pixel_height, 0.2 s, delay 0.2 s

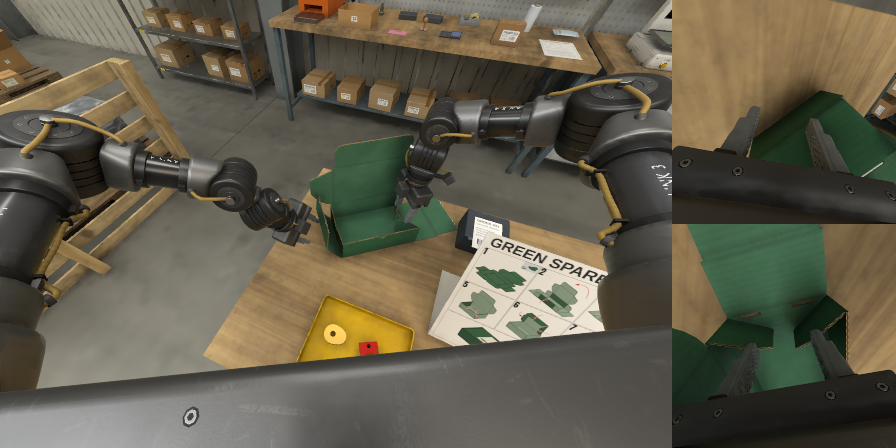R 208 564 450, -6 100 -3, 25 -1 -97, 62. L -74 571 379, 39 87 32, 40 -47 79, 56. Base. Head -5 55. Camera 646, 0 82 58, 100 0 0

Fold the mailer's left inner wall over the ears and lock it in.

R402212065501500501501 L314226077519524517503 E500500
